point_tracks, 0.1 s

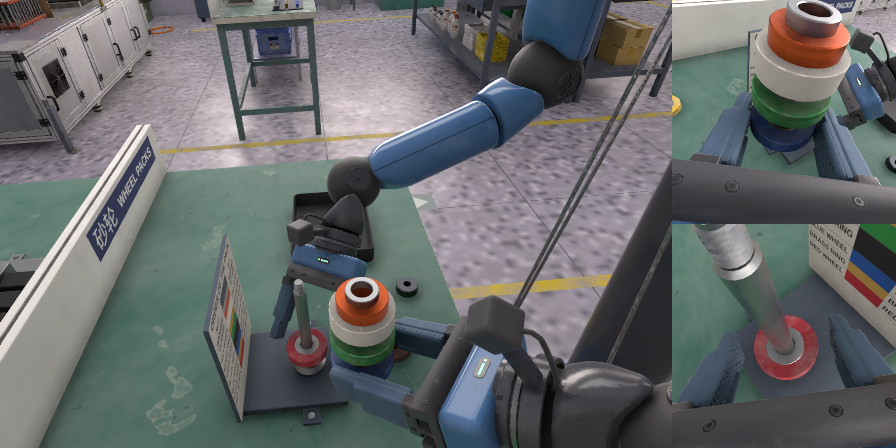R -39 156 562, -29 95 -11, -90 -23 36, 76. L 28 117 371, -75 -4 66, 57 -52 63, 55. Camera 531, -4 -79 -62
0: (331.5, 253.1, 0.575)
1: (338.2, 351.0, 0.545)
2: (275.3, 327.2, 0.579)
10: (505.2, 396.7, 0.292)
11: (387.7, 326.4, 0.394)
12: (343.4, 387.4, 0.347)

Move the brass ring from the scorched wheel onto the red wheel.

0: (339.1, 239.8, 0.587)
1: (346.1, 334.9, 0.557)
2: (284.0, 312.6, 0.592)
10: (506.2, 395.6, 0.292)
11: (385.6, 329.1, 0.391)
12: (347.2, 382.0, 0.350)
